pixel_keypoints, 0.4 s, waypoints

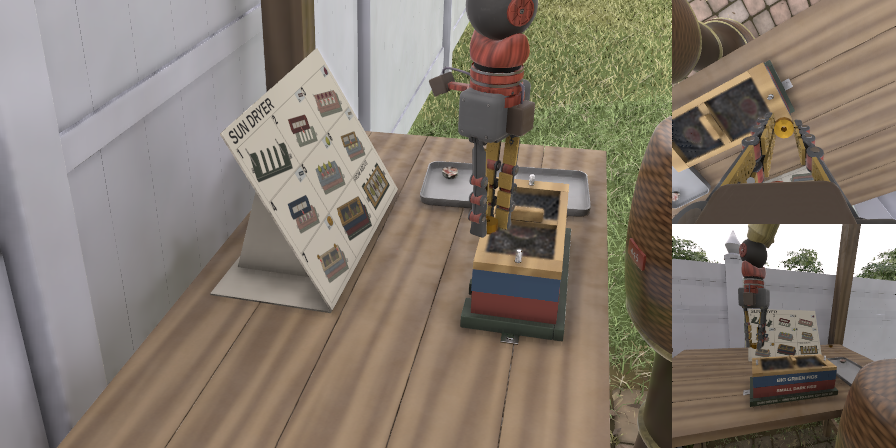R 199 -11 1087, 2 88 47, -64 37 -67, 27. Camera 672, -2 -88 -47

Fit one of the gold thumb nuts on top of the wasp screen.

R697348489686466492692487486
